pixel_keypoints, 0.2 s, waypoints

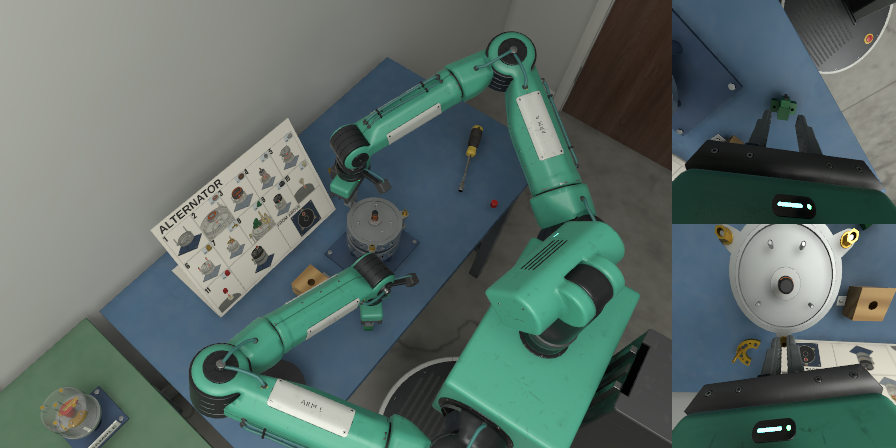R 34 -60 1351, 1 49 87, -49 76 -42, 9. L 77 211 1317, 1 51 86, 4 86 -51, 36. Camera 1306, -2 -50 -87

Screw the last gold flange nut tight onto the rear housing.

R515419499517458497510464502 L533601500
